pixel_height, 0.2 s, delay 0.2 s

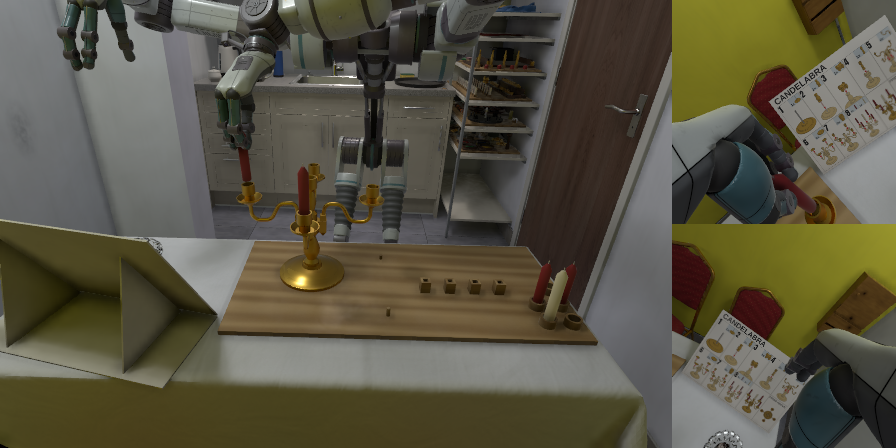R -469 81 900, 0 100 0, -16 0 -99, 119, tips 21 -14 152, 30 130 154, 6 130 155. L -190 229 821, 2 100 -2, 28 1 96, 7, tips 21 -42 152, 34 -71 155, 8 -68 154. Base. Camera 565, 1 46 89, 100 -1 0

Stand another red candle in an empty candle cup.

R107056484i500500500m500500500 L242143327499500501493t503476491i496517493m500510495 B500500500
